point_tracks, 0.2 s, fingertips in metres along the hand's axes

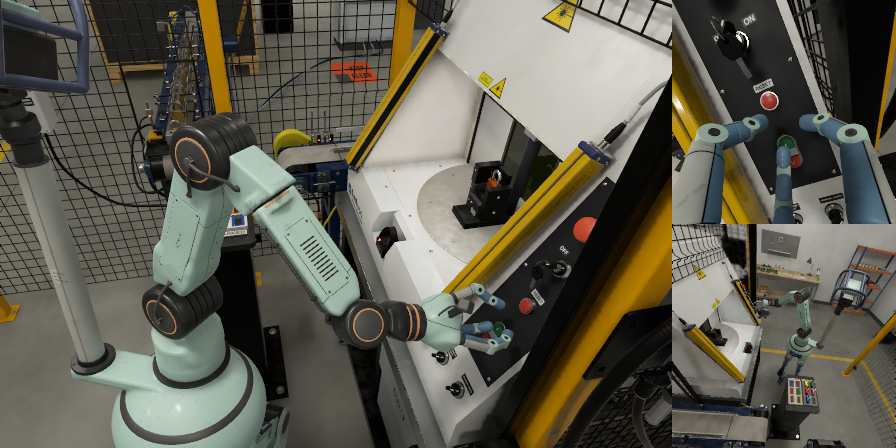R 276 169 773, 95 6 30, -7 100 3, 42, tips 0 -29 147, 25 14 146, -25 14 147. Base. Camera 929, 2 -77 -64
0: (433.0, 321.2, 0.737)
1: (495.9, 303.2, 0.773)
2: (492.9, 338.7, 0.774)
3 thumb: (0.000, -0.029, 0.147)
4 index: (0.025, 0.014, 0.146)
5 middle: (-0.025, 0.014, 0.147)
base: (0.000, 0.000, 0.000)

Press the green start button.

0: (438.8, 322.8, 0.744)
1: (501.0, 305.0, 0.779)
2: (498.0, 340.1, 0.780)
4 index: (0.025, 0.014, 0.147)
5 middle: (-0.025, 0.015, 0.147)
